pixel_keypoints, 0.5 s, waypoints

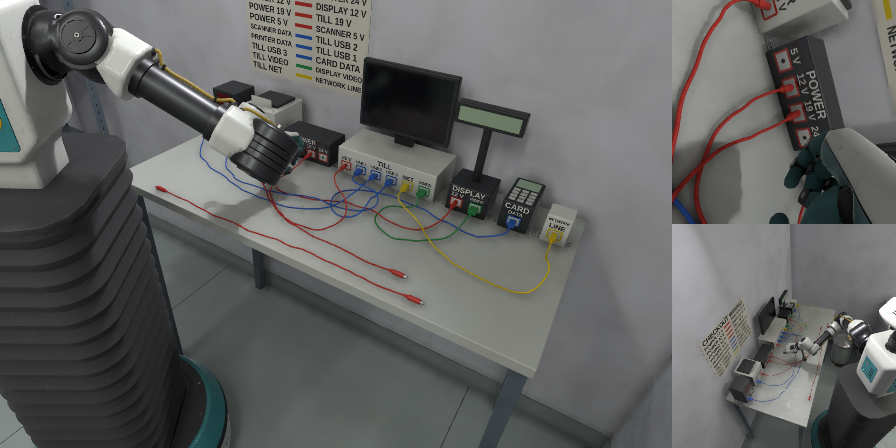R -116 -151 1275, 44 77 46, 17 -58 80, 13, tips 18 27 106, 18 67 108, 6 43 74, -10 40 66, -21 39 60. Base. Camera 695, 3 -81 -59

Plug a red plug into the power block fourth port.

R436361499456421499459413499t500500500i500500500m500500500r500500500l500500500 B446435396
